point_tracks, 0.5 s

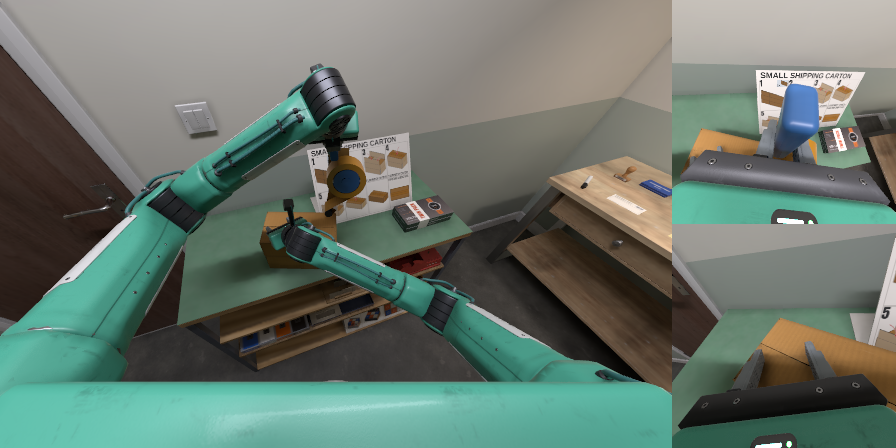R -182 5 718, -50 -21 84, 82 -43 38, 60. L -7 -209 575, 2 -4 100, 100 -9 -2, 22. Base. Head 0 48. Camera 691, 0 -67 -75
0: (291.0, 234.0, 0.617)
1: (266.6, 230.0, 0.702)
2: (289.5, 219.2, 0.733)
10: (330.1, 122.4, 0.455)
11: (340.2, 140.9, 0.575)
12: (324.0, 142.4, 0.576)
base: (0.000, 0.000, 0.000)
head: (0.000, 0.838)

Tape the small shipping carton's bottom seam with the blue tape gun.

0: (291.6, 235.4, 0.623)
1: (267.7, 232.0, 0.709)
2: (290.3, 221.2, 0.740)
10: (388.9, 161.6, 0.460)
11: (377.3, 168.4, 0.579)
12: (369.8, 167.3, 0.577)
